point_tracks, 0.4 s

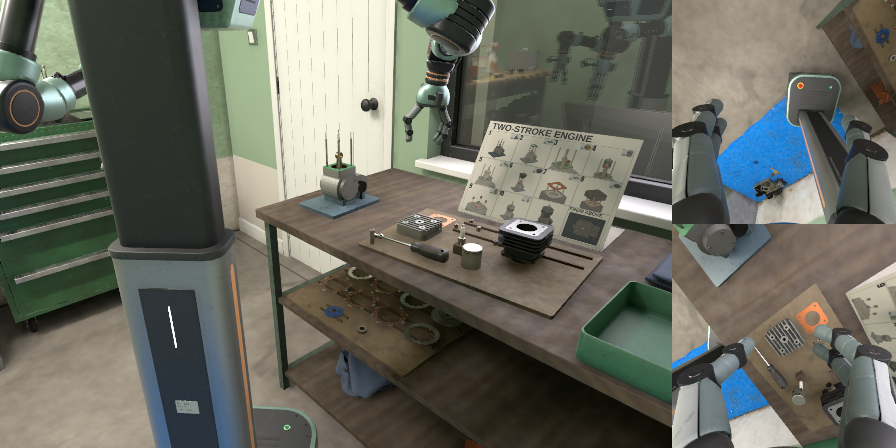R 243 -240 1246, -12 86 50, 97 -1 23, 66, tips 0 -42 145, 12 41 147, -12 40 146. L -525 -157 1167, 3 92 40, 100 1 -9, 126, tips 0 75 145, 12 -74 147, -12 -74 147. Base. Camera 540, -2 -92 -40
0: (432.6, 92.7, 1.186)
1: (408.4, 135.6, 1.236)
2: (437.1, 136.8, 1.256)
3: (0.000, -0.042, 0.145)
4: (0.012, 0.041, 0.147)
5: (-0.012, 0.040, 0.146)
10: (122.2, 115.4, 1.120)
11: (159.4, 162.1, 1.161)
12: (105.5, 162.5, 1.174)
13: (0.000, 0.075, 0.145)
14: (0.012, -0.074, 0.147)
15: (-0.012, -0.074, 0.147)
base: (0.000, 0.000, 0.000)

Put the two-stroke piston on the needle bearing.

0: (456.9, 117.2, 1.130)
1: (436.3, 164.8, 1.151)
2: (458.1, 162.4, 1.200)
10: (122.2, 115.3, 1.120)
11: (159.3, 162.1, 1.161)
12: (105.4, 162.4, 1.174)
